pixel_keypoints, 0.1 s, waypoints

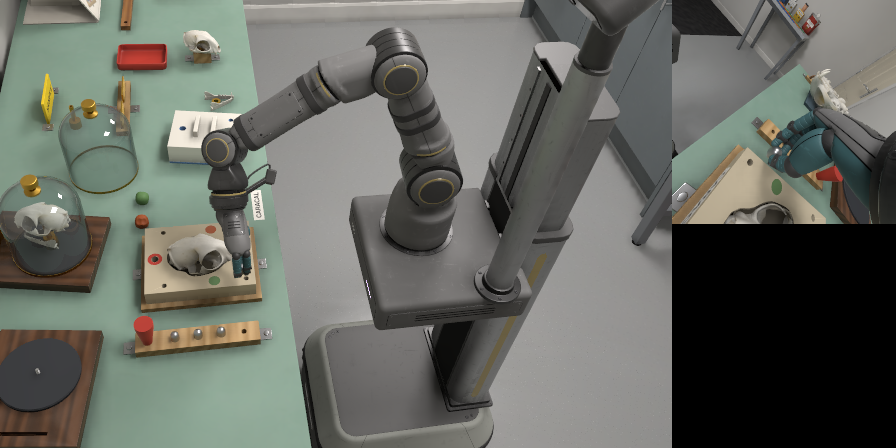R -169 75 1223, -7 66 75, 17 75 -64, 8, tips 13 27 104, 20 48 106, 5 46 105. Base. Camera 1079, 8 -65 -75

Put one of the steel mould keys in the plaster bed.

R403466525404526521405540525t502516495i498488496m500494497 B500500500
